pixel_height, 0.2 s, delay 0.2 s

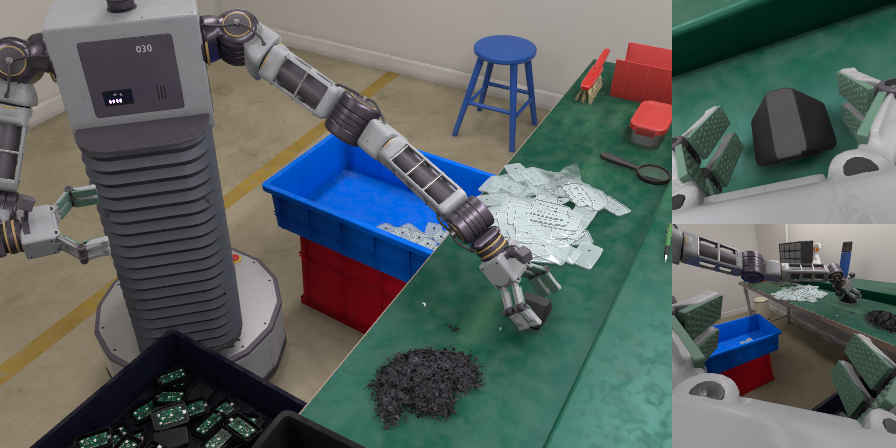R -476 785 1059, 92 7 39, 35 34 -87, 112. L 382 992 999, 62 68 -41, -55 0 -84, 102. Camera 1023, -2 61 79, 100 3 0

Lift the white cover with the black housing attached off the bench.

R102218238500500500501 L540307031500500500458
